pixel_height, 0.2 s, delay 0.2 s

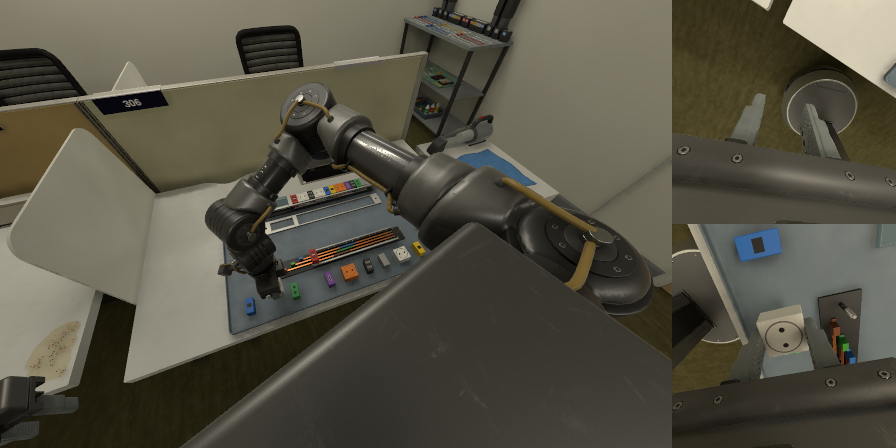R -173 609 240, 0 100 0, -35 0 94, 44. L -465 478 -30, 0 100 0, 81 0 59, 42. Base. Head -36 53. Camera 685, 0 80 60, 100 0 0

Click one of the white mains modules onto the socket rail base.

R296265086500500500490 L048416207
